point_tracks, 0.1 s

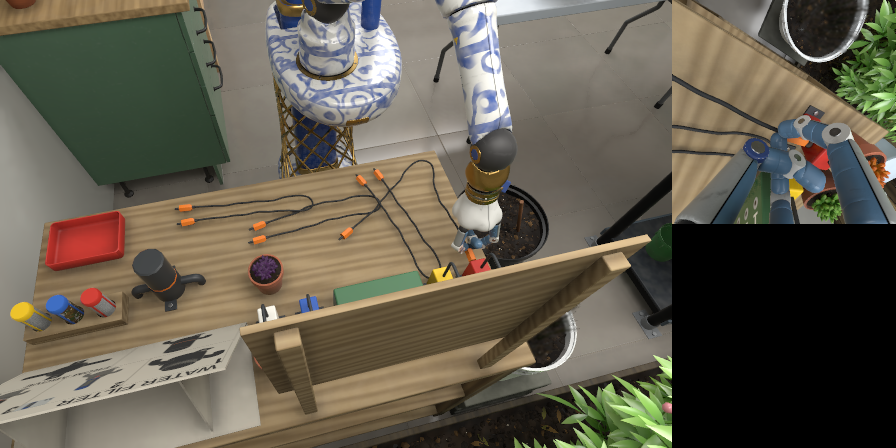R 277 48 872, 6 69 72, 24 69 -68, 13, tips 0 28 100, 7 -2 139, -7 -2 139. Base. Camera 818, 0 -52 -85
0: (477.5, 205.0, 0.785)
1: (463.2, 240.4, 0.883)
2: (470.4, 251.8, 0.861)
3: (0.000, 0.028, 0.100)
4: (0.007, -0.002, 0.139)
5: (-0.007, -0.002, 0.139)
base: (0.000, 0.000, 0.000)

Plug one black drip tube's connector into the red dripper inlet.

0: (478.0, 205.5, 0.784)
1: (463.8, 241.3, 0.881)
2: (470.8, 252.2, 0.860)
3: (0.000, 0.028, 0.102)
4: (-0.006, -0.001, 0.132)
5: (0.006, -0.001, 0.132)
